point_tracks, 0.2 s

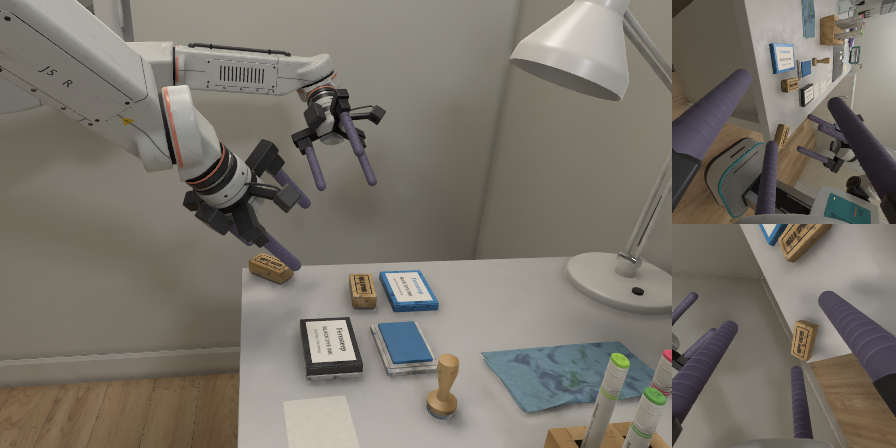R -78 15 750, 43 49 76, 36 68 -64, 100. L 25 -90 901, 27 82 -51, 22 -57 -79, 95. Camera 421, 4 -91 -42
0: (232.3, 188.8, 0.659)
1: (269.3, 206.1, 0.789)
2: (293.3, 263.9, 0.712)
10: (330.8, 121.7, 0.962)
11: (357.9, 148.6, 0.855)
12: (342.0, 191.7, 0.947)

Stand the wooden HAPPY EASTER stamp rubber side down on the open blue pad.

0: (222.3, 198.4, 0.669)
1: (249.0, 212.5, 0.802)
2: (281.9, 267.7, 0.733)
10: (331.1, 121.8, 0.962)
11: (358.2, 148.8, 0.855)
12: (342.3, 191.8, 0.947)
